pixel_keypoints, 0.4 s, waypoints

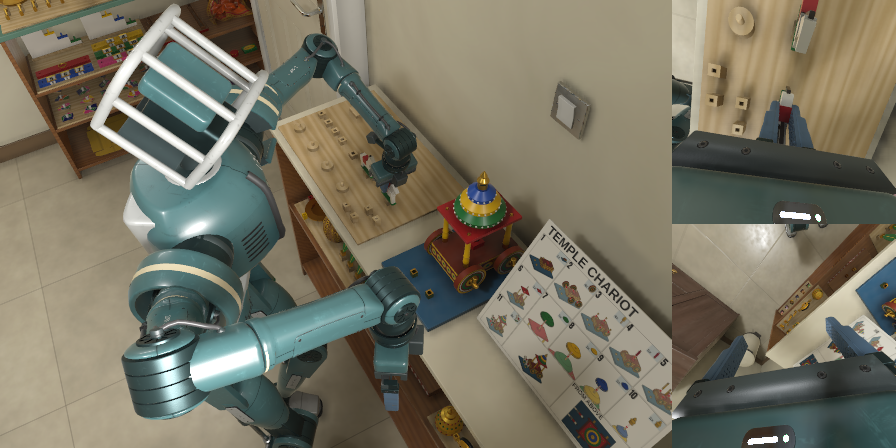R 92 230 972, 9 65 76, 11 -76 64, 110. L 137 -101 1610, -6 41 91, 89 -39 23, 14. Base. Camera 1238, -9 -65 -76

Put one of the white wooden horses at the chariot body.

R555656500 L554401478553433479544438480 B500500500
